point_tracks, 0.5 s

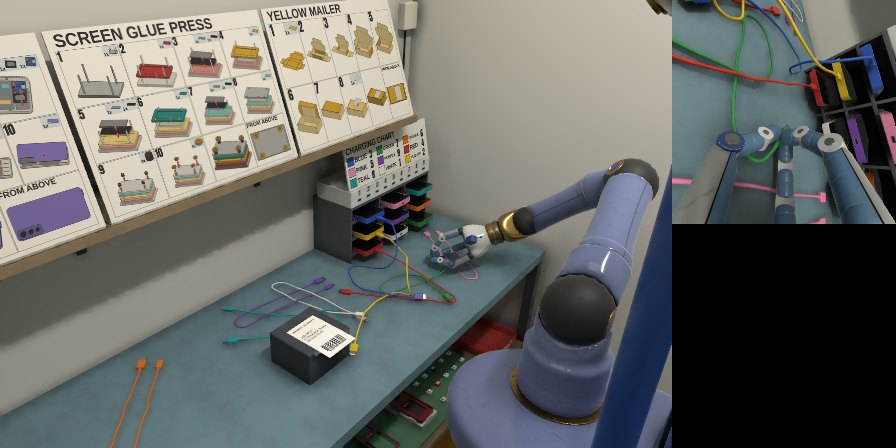R 259 82 1459, -87 36 33, -10 -79 60, 4, tips 0 -12 146, 3 2 142, -10 8 146. Base. Camera 759, 0 -89 -45
0: (477.2, 238.3, 1.419)
1: (434.5, 258.0, 1.452)
2: (432.6, 250.6, 1.466)
3: (0.000, -0.012, 0.146)
4: (0.003, 0.002, 0.142)
5: (-0.010, 0.008, 0.146)
base: (0.000, 0.000, 0.000)

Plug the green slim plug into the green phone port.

0: (477.4, 236.4, 1.416)
1: (434.5, 255.7, 1.450)
2: (432.9, 249.4, 1.462)
3: (0.000, -0.003, 0.141)
4: (0.001, 0.001, 0.140)
5: (0.000, -0.006, 0.138)
